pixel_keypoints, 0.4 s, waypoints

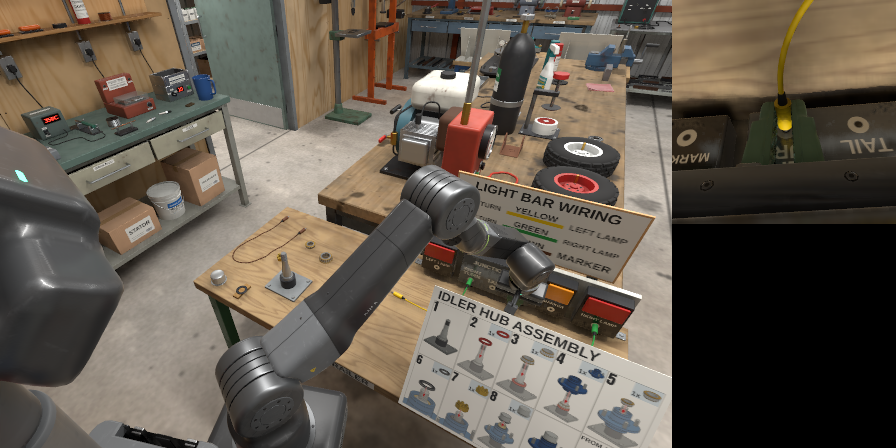R 501 215 1000, 23 54 81, -84 -30 45, 11. Base. Camera 852, -4 -79 -61

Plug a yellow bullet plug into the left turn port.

R685583510681610512673606507 B500500500
